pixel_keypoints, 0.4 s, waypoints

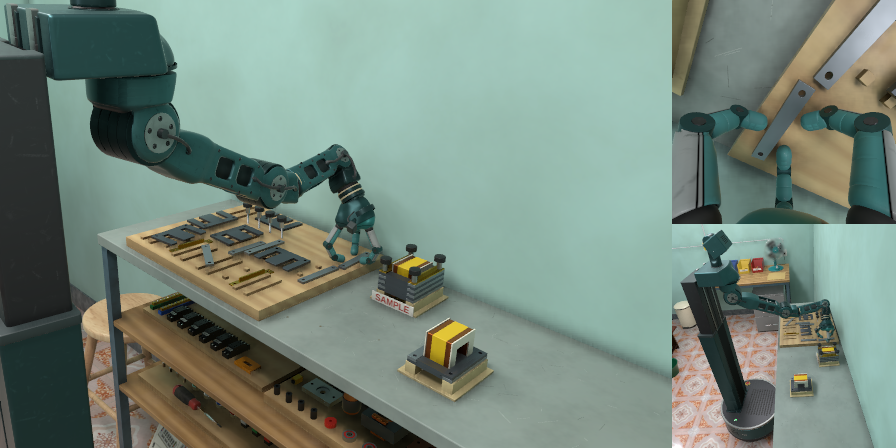R 40 88 1544, -5 93 36, -80 -25 55, 42, tips 0 -29 137, 25 15 137, -25 15 136. Base. Camera 665, 5 -93 -36

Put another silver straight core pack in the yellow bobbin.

R518486501527561500504549502t500500500i500500499m500500500 B500500500
